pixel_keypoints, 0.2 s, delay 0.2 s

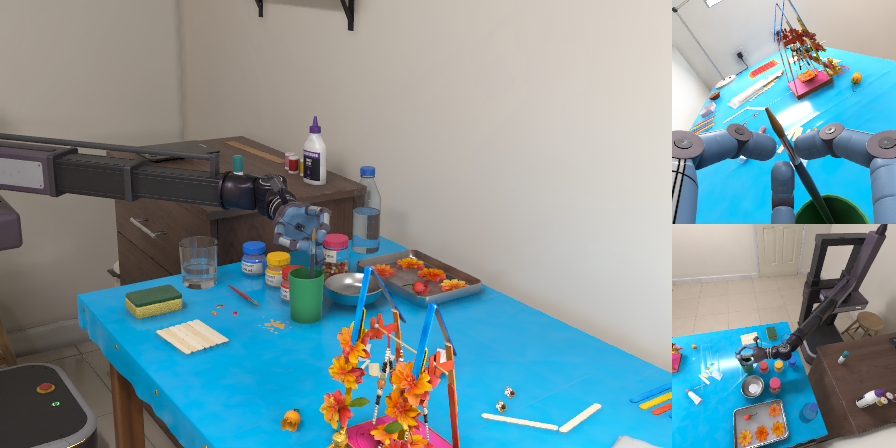R -37 42 1518, 39 41 -82, -58 81 13, 15, tips 0 -15 132, 14 9 132, -13 7 132. Camera 667, 2 -95 -31

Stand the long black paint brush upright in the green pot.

R455488504485509503471540503t500493501i504502501m495504501
